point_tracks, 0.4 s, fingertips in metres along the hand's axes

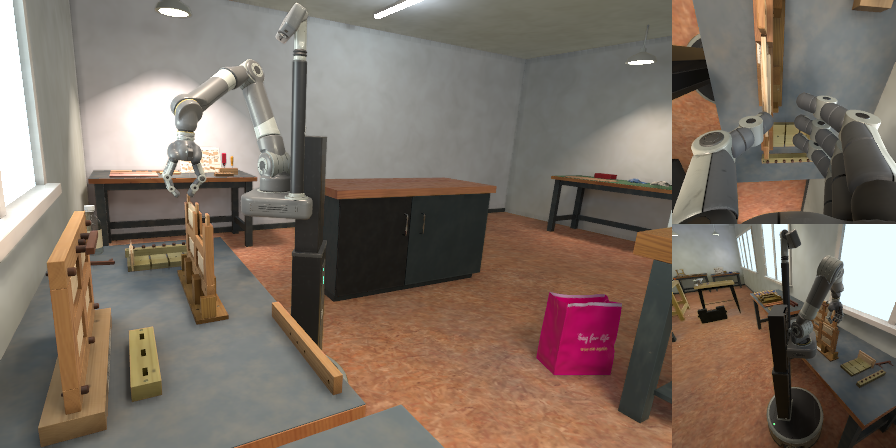R -541 -120 1391, -11 98 17, -88 -1 -47, 27, tips 0 -26 176, 30 24 178, 0 24 178, -30 24 178. Base. Camera 567, 5 -97 -22
0: (183.8, 155.2, 1.371)
1: (189.4, 189.7, 1.403)
2: (175.3, 188.9, 1.380)
3 thumb: (0.000, -0.026, 0.176)
4 index: (0.030, 0.024, 0.178)
5 middle: (0.000, 0.024, 0.178)
6 ring: (-0.030, 0.024, 0.178)
base: (0.000, 0.000, 0.000)

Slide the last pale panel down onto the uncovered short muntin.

0: (162.8, 162.6, 1.400)
1: (168.9, 196.2, 1.432)
2: (154.5, 195.6, 1.410)
3 thumb: (0.000, -0.027, 0.176)
